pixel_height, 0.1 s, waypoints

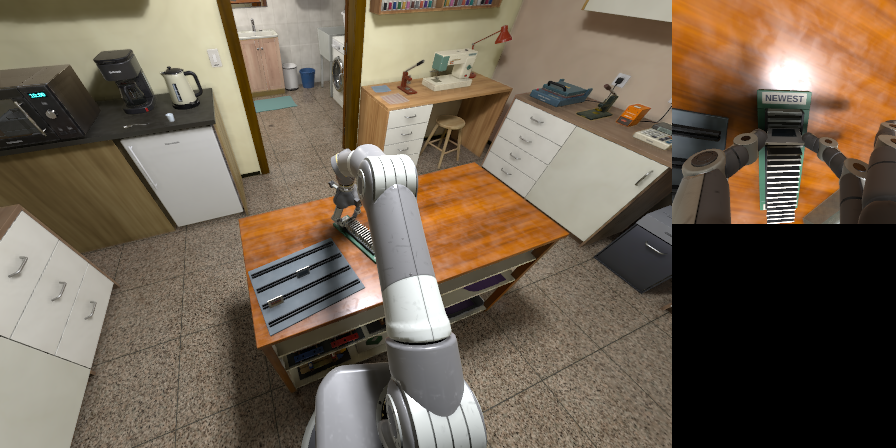R 54 762 746, 8 100 5, 77 -9 63, 45, tips 0 -34 176, 30 122 159, 0 34 178, -30 126 155. Camera 832, 0 73 68, 100 0 0

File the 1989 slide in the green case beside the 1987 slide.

R348218066498500502485t500506498i500505496m500489497r500499501
